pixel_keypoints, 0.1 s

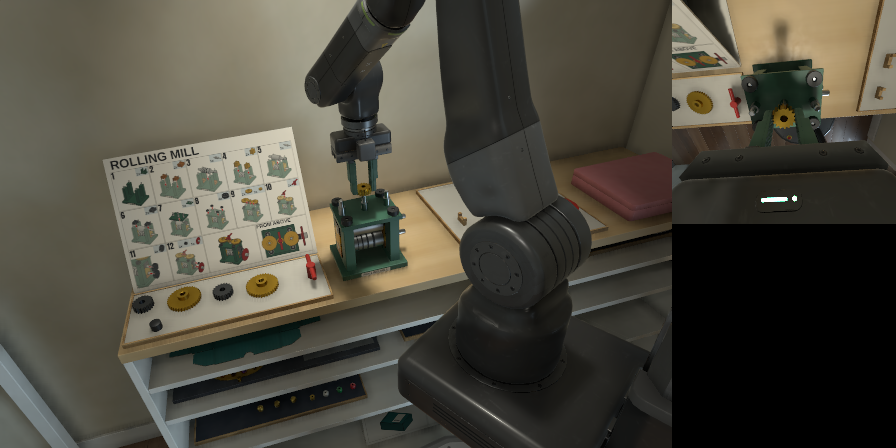R 56 -79 901, 9 83 55, 97 -21 16, 29. Camera 629, -9 -83 -55

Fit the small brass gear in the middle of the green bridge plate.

R523372511522453512531451507
